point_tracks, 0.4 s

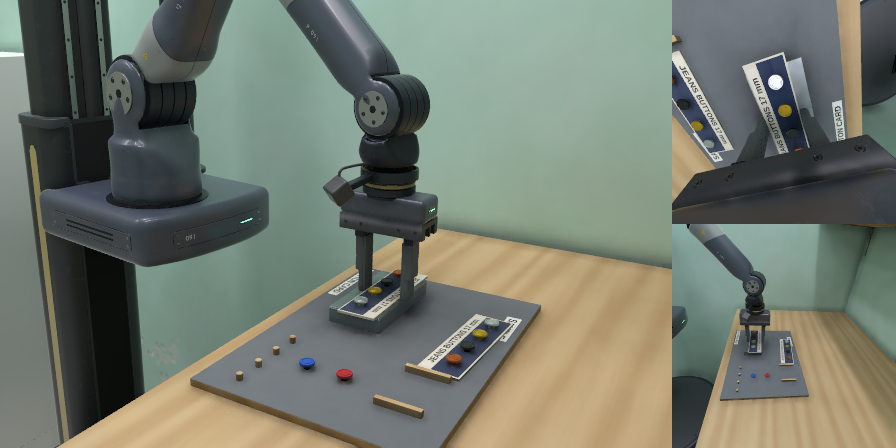R 63 77 832, -1 96 29, -86 -16 48, 47. Camera 355, 2 -96 -29
0: (388.0, 191.6, 0.796)
1: (409.3, 289.5, 0.816)
2: (361.3, 278.8, 0.848)

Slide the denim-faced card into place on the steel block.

0: (386.6, 192.3, 0.797)
1: (406.8, 289.8, 0.817)
2: (361.1, 279.6, 0.848)
